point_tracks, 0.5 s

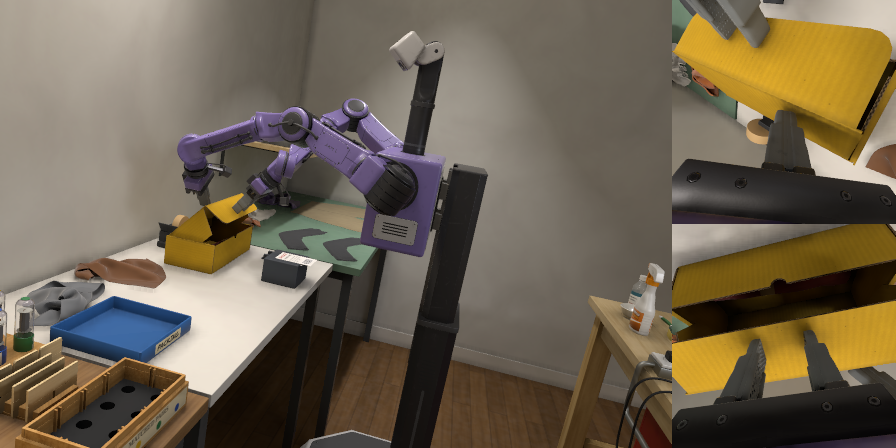R -308 -54 1717, -72 63 27, -21 17 -96, 43. L -403 -69 1637, -1 67 74, -26 71 -65, 0. Base. Camera 554, 17 -96 -22
0: (265.2, 181.8, 1.685)
1: (243.3, 204.9, 1.748)
2: (235.8, 207.6, 1.687)
10: (196.9, 171.5, 1.548)
11: (202.5, 202.7, 1.630)
12: (205.2, 198.2, 1.643)
base: (0.000, 0.000, 0.000)

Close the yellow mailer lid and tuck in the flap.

0: (262.8, 186.5, 1.689)
1: (240.8, 209.1, 1.752)
2: (233.5, 212.2, 1.691)
10: (197.9, 173.0, 1.548)
11: (203.3, 204.5, 1.630)
12: (206.4, 199.4, 1.645)
